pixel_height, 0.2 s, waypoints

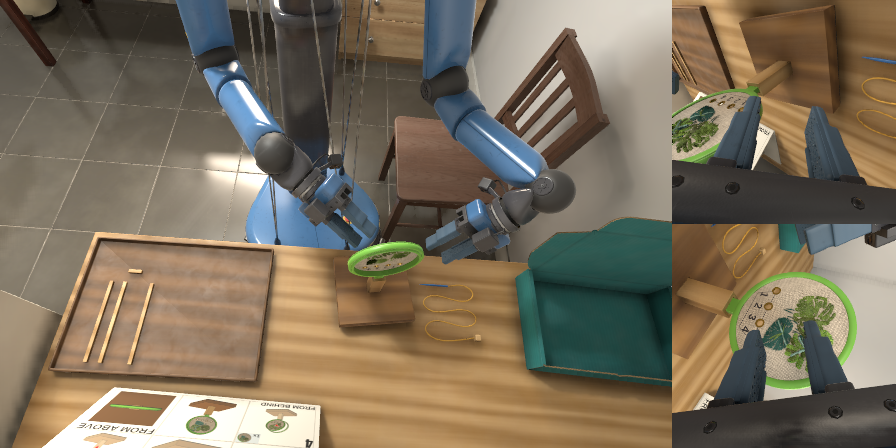R 91 644 312, 75 39 -53, 50 -87 6, 36. L 256 681 301, -63 76 -17, 76 56 -34, 42. Base. Camera 857, 6 89 46, 100 -6 0

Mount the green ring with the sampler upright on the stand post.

R361233213 L439252152526466491500 B500500500
